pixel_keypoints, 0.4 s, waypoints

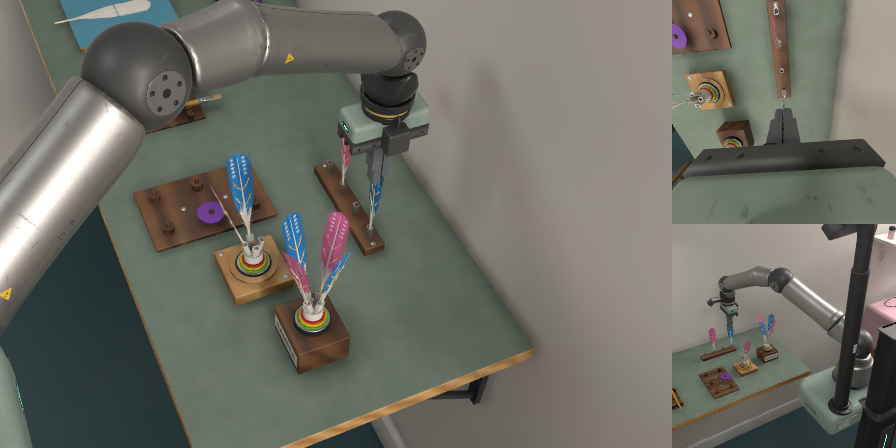R 57 -71 1246, -5 65 76, 91 -28 31, 1. Camera 1873, 5 -65 -76

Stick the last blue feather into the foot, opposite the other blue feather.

R548312489536413490546408489
